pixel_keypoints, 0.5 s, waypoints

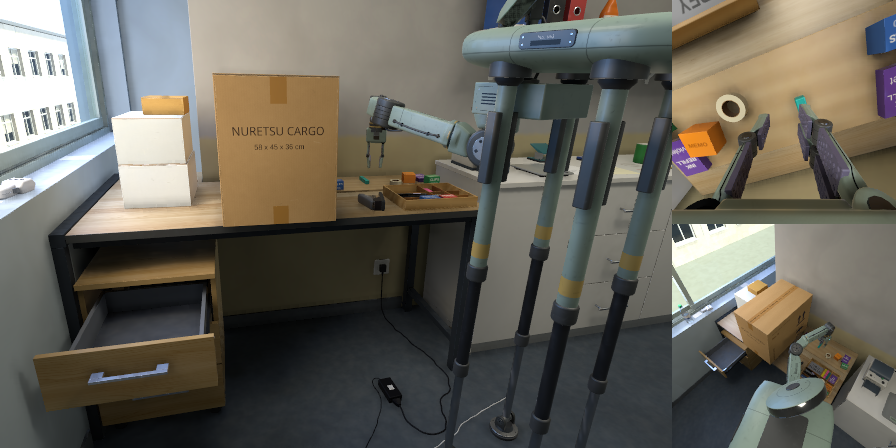R 168 -263 1808, -2 94 33, -100 -5 8, 36. Base. Camera 1194, 2 -94 -33

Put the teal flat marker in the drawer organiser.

R530371520535412525522413515 B500500500
